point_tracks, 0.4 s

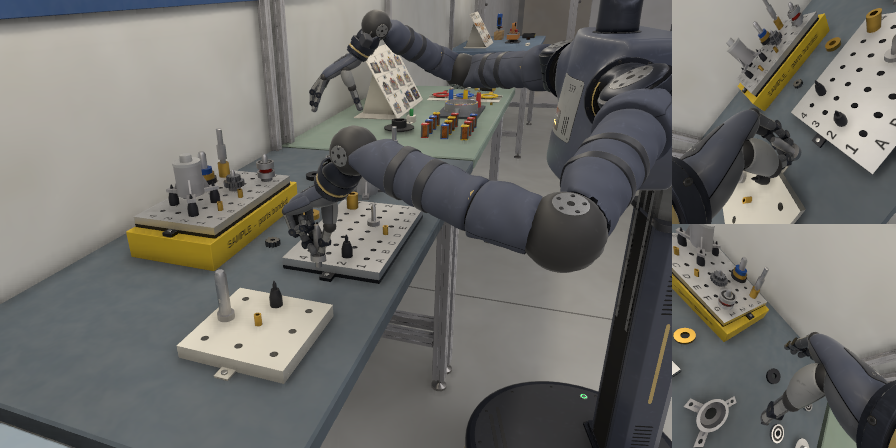R 2 -305 1406, 4 92 40, -99 -1 13, 96, tips 15 -12 123, 21 106 124, 4 106 125, -13 107 122, -28 104 102. L -33 40 947, 4 91 40, 74 25 -63, 1, tips 14 -38 124, 24 -59 126, 6 -48 123, -10 -43 56, -22 -42 51. Base. Camera 504, -4 -92 -40
0: (333.8, 57.9, 1.358)
1: (358.0, 105.3, 1.398)
2: (313.9, 106.2, 1.413)
3: (0.015, -0.012, 0.123)
4: (0.021, 0.106, 0.124)
5: (0.004, 0.106, 0.125)
6: (-0.013, 0.107, 0.122)
7: (-0.028, 0.104, 0.102)
10: (312.6, 181.0, 0.899)
11: (320.5, 247.4, 0.941)
12: (311.9, 244.1, 0.954)
13: (0.014, -0.038, 0.124)
14: (0.024, -0.059, 0.126)
15: (0.006, -0.048, 0.123)
16: (-0.010, -0.043, 0.056)
17: (-0.022, -0.042, 0.051)
base: (0.000, 0.000, 0.000)

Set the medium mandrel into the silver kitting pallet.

0: (333.8, 58.0, 1.359)
1: (358.0, 105.4, 1.399)
2: (313.9, 106.2, 1.414)
10: (359.3, 165.4, 0.954)
11: (365.2, 228.5, 0.997)
12: (356.9, 225.8, 1.009)
13: (0.017, -0.049, 0.120)
14: (0.022, -0.048, 0.122)
15: (0.005, -0.047, 0.123)
16: (-0.010, -0.044, 0.056)
17: (-0.021, -0.042, 0.051)
